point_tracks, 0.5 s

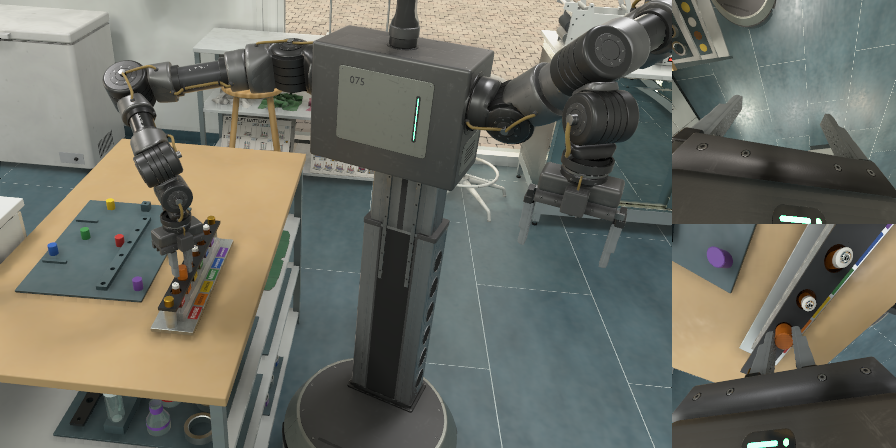R -369 107 1491, -4 85 52, 76 -32 57, 23. L 345 34 949, -5 85 52, 89 28 -37, 110. Base. Camera 990, 4 -85 -52
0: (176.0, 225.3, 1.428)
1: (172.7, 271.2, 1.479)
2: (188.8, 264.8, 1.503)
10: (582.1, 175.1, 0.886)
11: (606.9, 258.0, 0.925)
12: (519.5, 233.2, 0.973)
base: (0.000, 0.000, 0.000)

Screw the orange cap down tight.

0: (176.0, 225.5, 1.429)
1: (174.4, 266.6, 1.495)
2: (186.9, 269.9, 1.486)
10: (581.9, 175.1, 0.886)
11: (606.7, 258.0, 0.925)
12: (519.4, 233.3, 0.973)
